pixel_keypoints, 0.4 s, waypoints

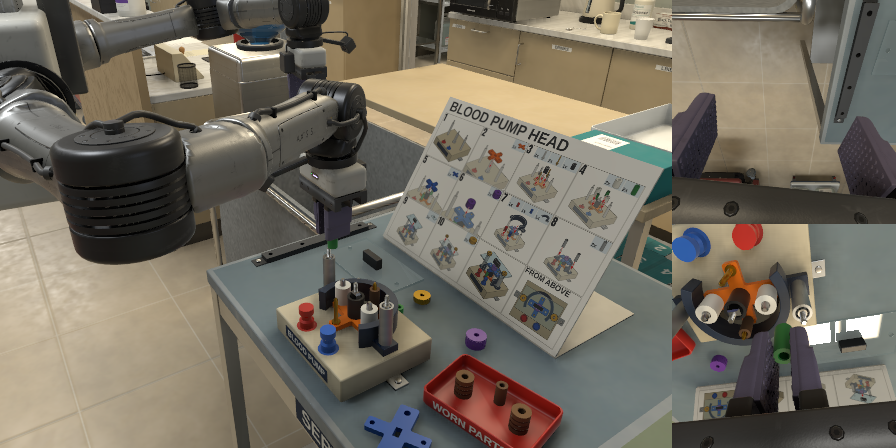R -4 3 801, 1 87 49, -54 -41 74, 13. L -59 -252 1114, 1 88 48, 38 44 -81, 94. Base. Camera 563, -1 -88 -48

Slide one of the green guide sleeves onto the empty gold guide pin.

R498443447503567454495557443 L468219500480323500461301500 B500500500
